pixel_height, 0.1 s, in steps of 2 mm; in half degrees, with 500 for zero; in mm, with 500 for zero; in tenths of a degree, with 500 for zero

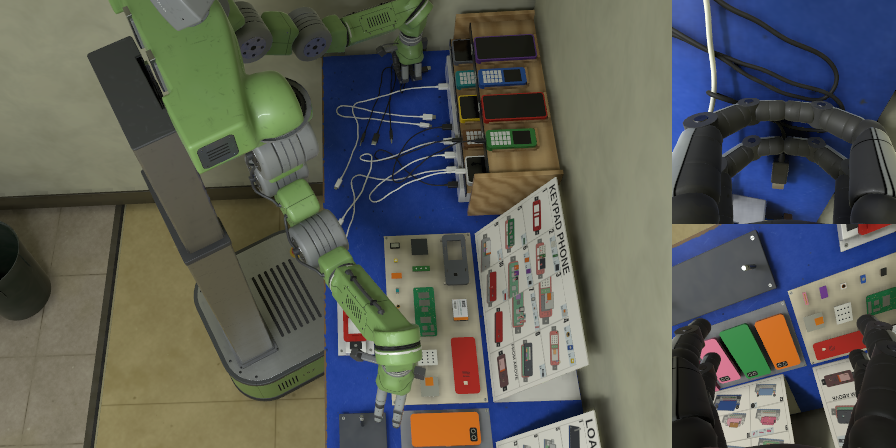R 26 1520 429, 0 100 0, 29 0 96, 126, tips 18 -74 147, 18 74 147, -18 74 147, -18 -74 147. L 83 1723 1364, -8 100 -3, -25 1 97, 0, tips 18 5 129, 18 -5 129, -18 -6 130, -18 7 130. Base. Camera 2527, -6 88 46, 100 6 0

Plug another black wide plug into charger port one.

R396384503i500500500m500500500r500500500 L404075401500500499500t500486489i500523482m500525479r500476480 B500500500
